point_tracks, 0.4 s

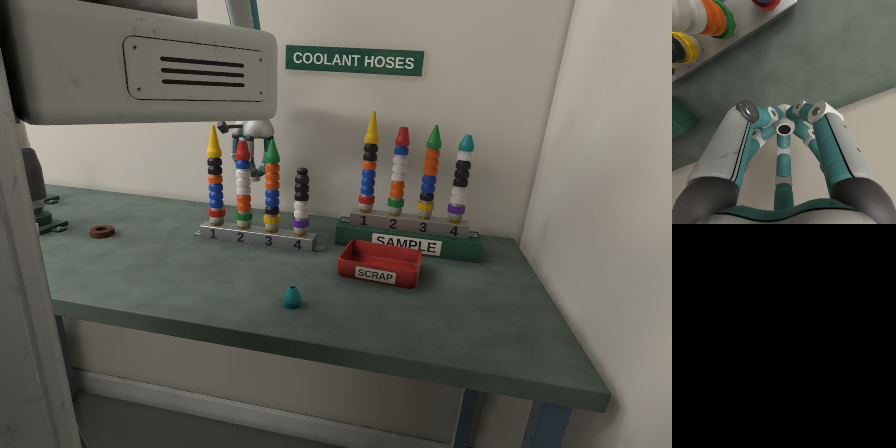R -216 -141 1055, -6 94 34, 2 -34 94, 18, tips 0 -16 146, 17 -5 146, 10 14 146, -10 13 147, -16 -5 146. Base. Camera 1231, 6 -94 -33
0: (253.0, 123.1, 1.014)
1: (251.9, 171.1, 1.037)
2: (254.9, 168.1, 1.072)
3: (0.000, -0.016, 0.146)
4: (0.017, -0.005, 0.146)
5: (0.010, 0.014, 0.146)
6: (-0.010, 0.013, 0.147)
7: (-0.016, -0.005, 0.146)
base: (0.000, 0.000, 0.000)

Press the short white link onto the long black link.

0: (266.6, 94.5, 0.945)
1: (265.3, 147.3, 0.957)
2: (267.9, 143.9, 1.011)
3: (0.000, 0.018, 0.118)
4: (-0.028, 0.010, 0.099)
5: (-0.018, -0.024, 0.099)
6: (0.019, -0.026, 0.098)
7: (0.026, 0.009, 0.102)
